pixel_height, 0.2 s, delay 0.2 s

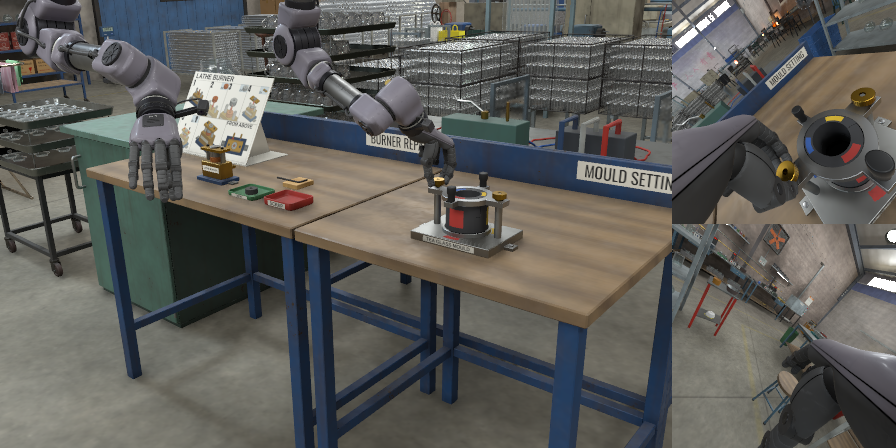R -276 311 1051, 5 96 -29, 21 -30 -93, 96, tips 15 -12 123, 26 105 124, 5 106 125, -16 106 122, -40 102 103. L 214 428 1480, -1 100 1, -80 0 -59, 20, tips 14 -29 124, 22 -66 125, 5 -64 125, -12 -43 56, -28 -40 51. Base. Camera 552, -1 33 94, 100 4 0

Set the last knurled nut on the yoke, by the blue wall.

R171192242500500500500 L437179123499600500485t503480494i499512496m500510496r500500500l500499500 B500500500
